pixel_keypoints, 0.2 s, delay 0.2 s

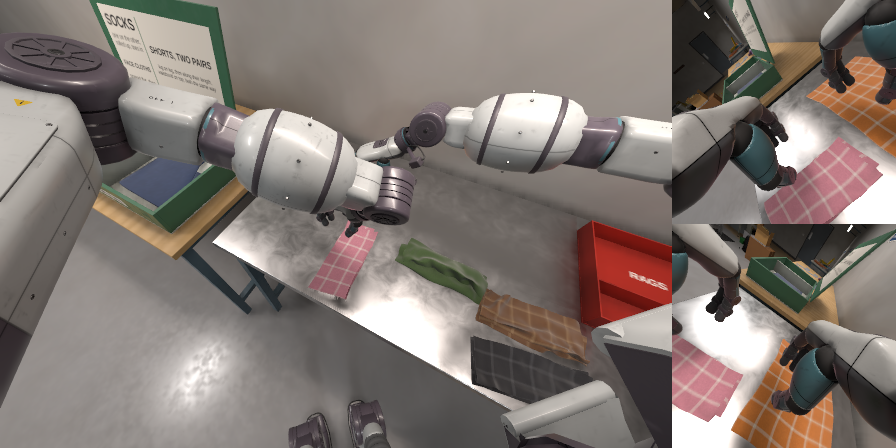R 95 -127 742, -4 57 82, -92 -35 20, 49, tips 21 24 153, 30 93 154, 6 93 155. L 8 1 651, -4 56 83, 77 54 -33, 49, tips 21 -24 153, 30 -93 154, 6 -93 155. Base. Head -14 55. Camera 673, 0 -58 -81

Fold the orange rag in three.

R532365570537418561515406562t500500500i500501500m500501500 L502421581510477569491456570t500501500i500500500m500499500 B500500500 E501500
